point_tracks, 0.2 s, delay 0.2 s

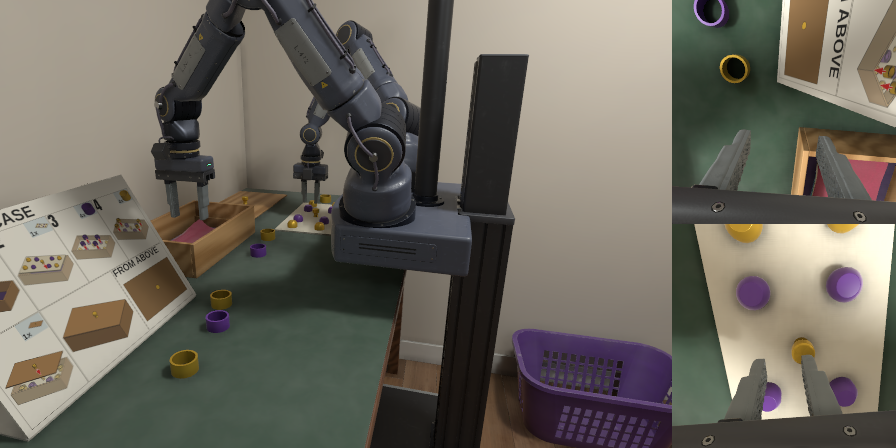R -88 -85 1505, -3 95 32, 98 10 -20, 30. L -314 -25 936, -1 95 31, -97 -8 22, 58. Base. Camera 464, 2 -95 -32
0: (309.9, 163.7, 1.467)
1: (302.5, 197.6, 1.510)
2: (316.6, 198.9, 1.500)
10: (182.7, 155.4, 0.899)
11: (172.2, 210.0, 0.945)
12: (204.7, 212.8, 0.927)
base: (0.000, 0.000, 0.000)

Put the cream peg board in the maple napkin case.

0: (316.3, 166.3, 1.464)
1: (305.1, 199.9, 1.510)
2: (326.6, 201.8, 1.495)
10: (182.7, 155.6, 0.899)
11: (172.1, 210.1, 0.945)
12: (204.6, 212.9, 0.927)
